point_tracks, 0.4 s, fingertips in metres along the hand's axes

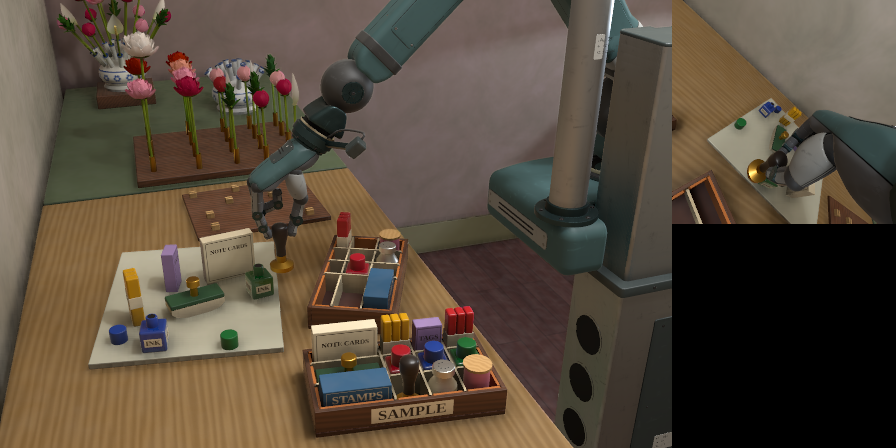R -87 8 1114, 2 90 44, -98 12 -19, 11, tips 16 28 125, 15 62 126, 7 45 63. Base. Camera 637, -2 -90 -44
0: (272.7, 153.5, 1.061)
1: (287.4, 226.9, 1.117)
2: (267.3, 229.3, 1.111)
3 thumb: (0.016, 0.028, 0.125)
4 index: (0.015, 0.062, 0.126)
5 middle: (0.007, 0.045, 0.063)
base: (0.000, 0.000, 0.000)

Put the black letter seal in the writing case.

0: (272.7, 152.8, 1.063)
1: (283.9, 226.7, 1.118)
2: (270.9, 228.3, 1.114)
3 thumb: (0.017, 0.039, 0.122)
4 index: (0.017, 0.051, 0.122)
base: (-0.021, 0.000, 0.009)
